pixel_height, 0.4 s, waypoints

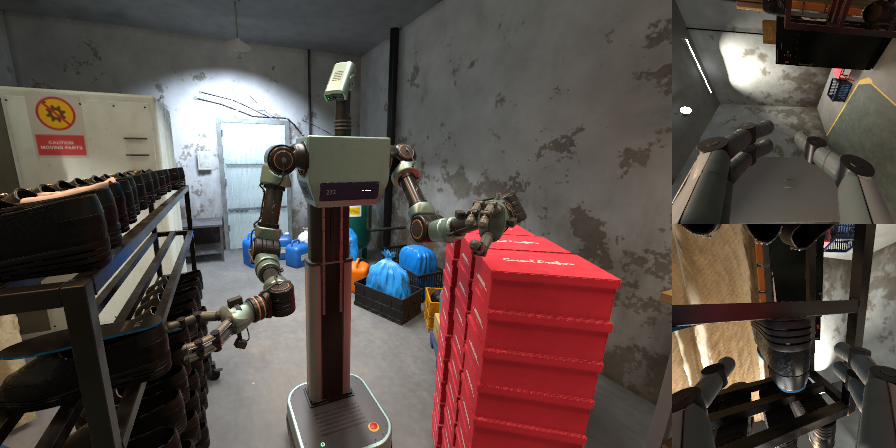R -316 364 563, -76 5 -65, 65 0 -76, 108, tips 0 -63 145, 12 62 147, -12 62 147. L 264 137 553, -65 5 -76, 3 100 4, 22, tips 0 20 146, 12 -19 147, -12 -19 147. Camera 407, 0 21 98, 100 0 0

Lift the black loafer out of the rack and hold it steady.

R178337043500500500499t500500500i500500500m500500500 L476232270500500500501t500500500i500500500m500500500
